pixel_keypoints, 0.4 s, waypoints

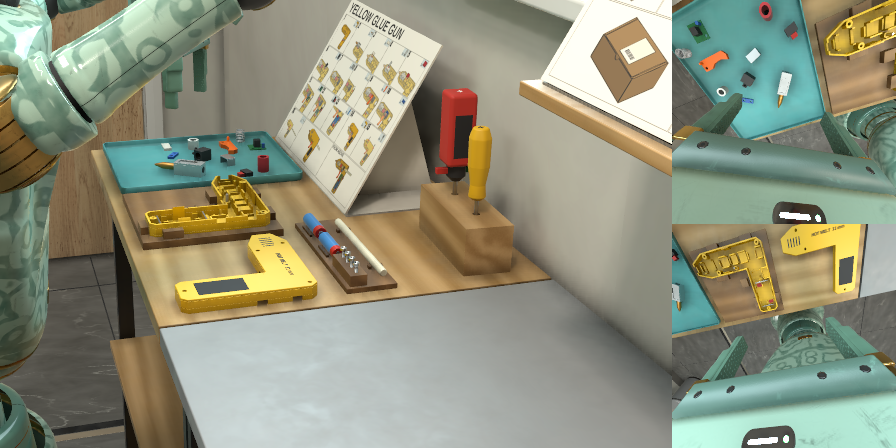R -231 -206 1496, -2 93 36, 32 35 -88, 110. L -251 -220 1845, -1 93 36, -27 34 -90, 110. Base. Camera 616, 2 -93 -36

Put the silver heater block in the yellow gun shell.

R330145496325259496342293496 L348203502340319512361300492 B500500500
